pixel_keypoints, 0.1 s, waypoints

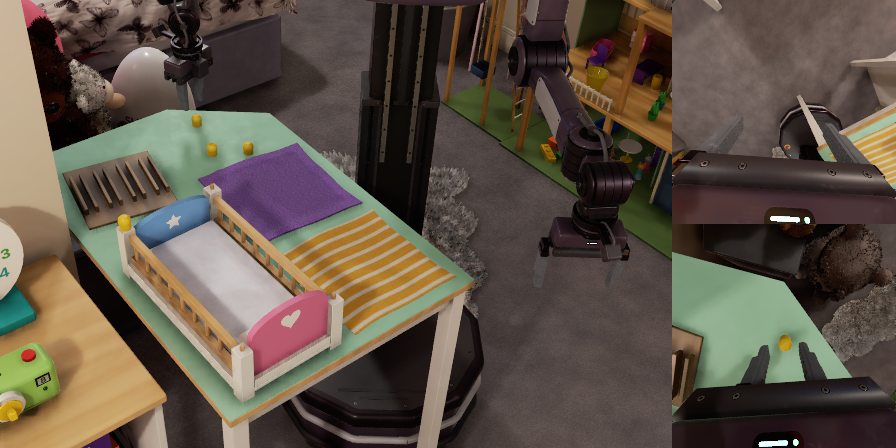R -328 -282 2062, -3 75 66, 55 -54 64, 40. L 398 94 1517, -5 75 66, -100 -4 -3, 110. Base. Camera 1964, 4 -75 -66

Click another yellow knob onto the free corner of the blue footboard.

R357257507 L753503500697580499774585500 B500500500
